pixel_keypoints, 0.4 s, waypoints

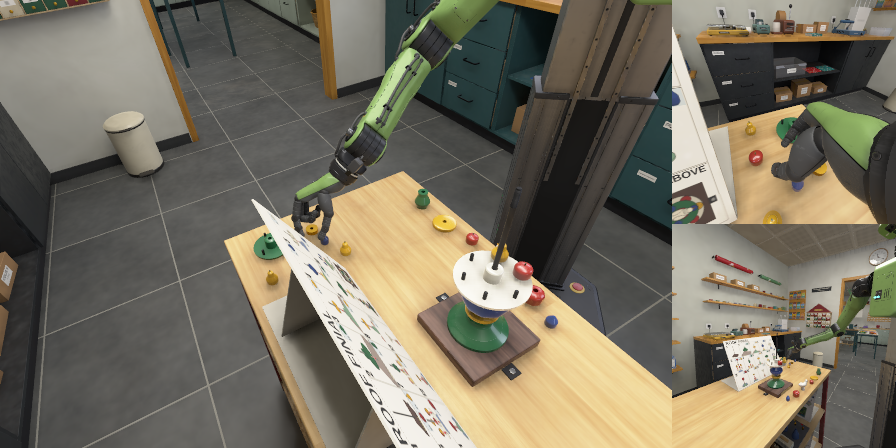R -54 20 834, -5 97 23, -97 -10 22, 17, tips 15 25 124, 15 70 126, 6 44 75, -10 40 66. Camera 1403, -8 -74 -67

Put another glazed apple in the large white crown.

R467470492479551491458550491t500493500i500506500m500500500r500500500
